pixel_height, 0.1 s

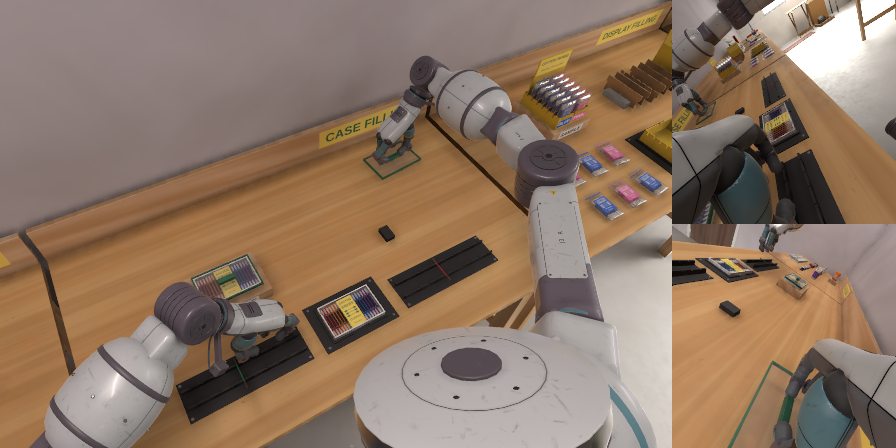R 193 989 1022, 1 100 0, -82 1 -57, 19, tips 24 30 133, 25 85 135, 9 54 80. L -111 959 433, 1 100 -1, -82 0 -57, 22, tips 24 -28 134, 25 -88 135, 9 -54 93. Base. Camera 1025, 3 79 62, 100 -3 0

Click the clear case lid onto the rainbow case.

R388166043500501501486t501508498i501492498m500502500 L266344065500500500501t500500500i500500500m500500500 B500500500
